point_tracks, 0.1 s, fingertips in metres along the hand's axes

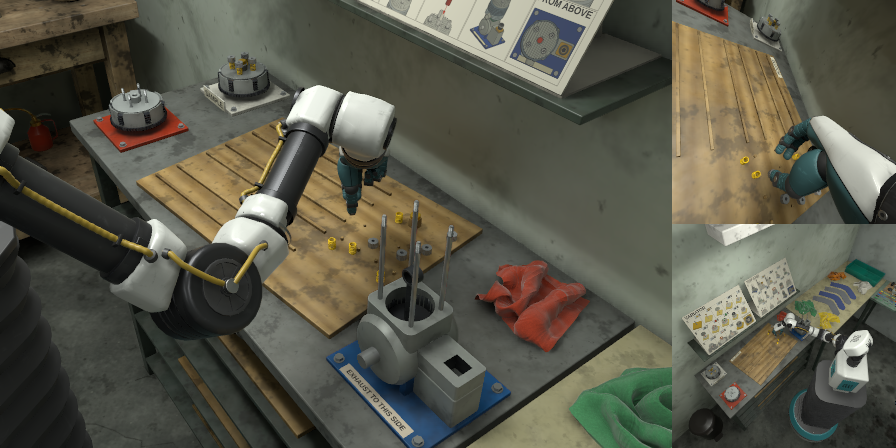R 26 -39 1095, 0 79 62, 2 -61 79, 22, tips 15 28 125, 24 65 125, 6 65 125, -10 40 66, -22 39 60. Base. Camera 759, 0 -79 -61
0: (352.3, 133.2, 1.021)
1: (351.0, 206.2, 1.078)
2: (351.1, 190.7, 1.111)
3 thumb: (0.015, 0.028, 0.125)
4 index: (0.024, 0.065, 0.125)
5 middle: (0.006, 0.065, 0.125)
6 ring: (-0.010, 0.040, 0.066)
7 little: (-0.022, 0.039, 0.060)
base: (0.000, 0.000, 0.000)

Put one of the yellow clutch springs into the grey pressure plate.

0: (352.5, 133.0, 1.023)
1: (351.3, 206.0, 1.079)
2: (351.4, 190.6, 1.113)
3 thumb: (0.015, 0.028, 0.124)
4 index: (0.024, 0.066, 0.125)
7 little: (-0.021, 0.039, 0.060)
base: (0.000, 0.000, 0.001)
